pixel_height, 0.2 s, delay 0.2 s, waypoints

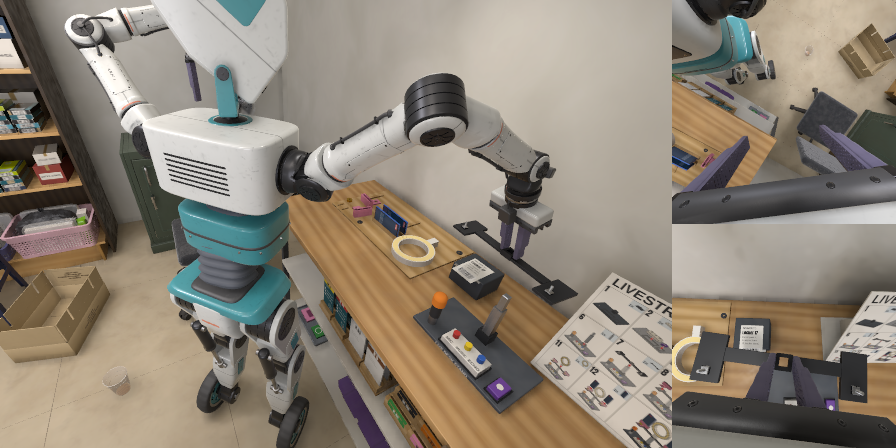R 487 461 610, 31 94 13, 37 0 -93, 30. L -404 248 1088, 0 100 0, -93 0 37, 128. Base. Camera 720, 3 56 83, 100 -6 0

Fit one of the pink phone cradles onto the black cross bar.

R516273249500494500490 L213099472 B500500500
